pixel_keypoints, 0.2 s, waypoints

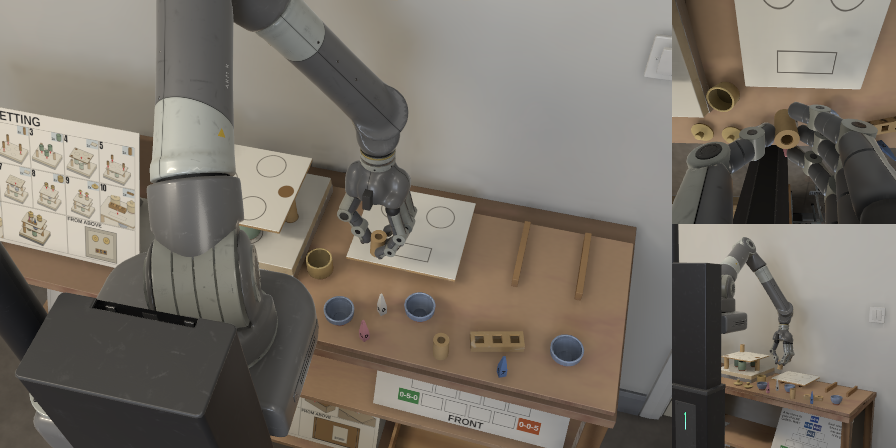R 75 22 1448, 3 73 69, 94 21 -26, 23, tips 0 -22 175, 30 13 176, 0 25 179, -30 15 176. Camera 1302, -7 -63 -77

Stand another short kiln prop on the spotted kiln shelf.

R512428502506500501520504504t500508497i500500500m500487496r500500500
